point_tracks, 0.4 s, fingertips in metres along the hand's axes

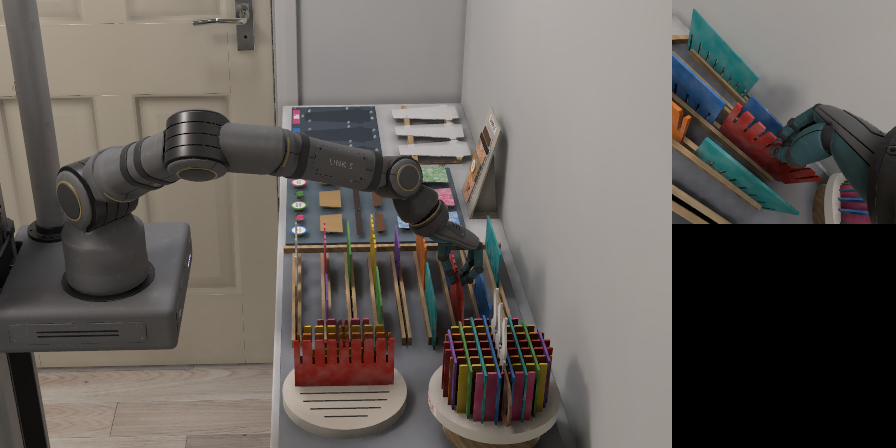R 196 86 1717, 0 87 49, 100 -1 2, 0, tips 13 33 104, 19 43 104, 4 43 103. Base. Camera 1811, 0 -87 -49
0: (461.5, 211.1, 1.658)
1: (450.9, 277.0, 1.716)
2: (463.4, 276.9, 1.717)
3 thumb: (0.013, 0.033, 0.104)
4 index: (0.019, 0.043, 0.104)
5 middle: (0.004, 0.043, 0.103)
base: (0.000, 0.000, 0.000)

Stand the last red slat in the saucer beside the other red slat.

0: (457.2, 166.7, 1.607)
1: (446.5, 235.9, 1.666)
2: (459.4, 236.4, 1.664)
3 thumb: (0.014, 0.046, 0.099)
4 index: (0.018, 0.037, 0.101)
5 middle: (0.004, 0.039, 0.100)
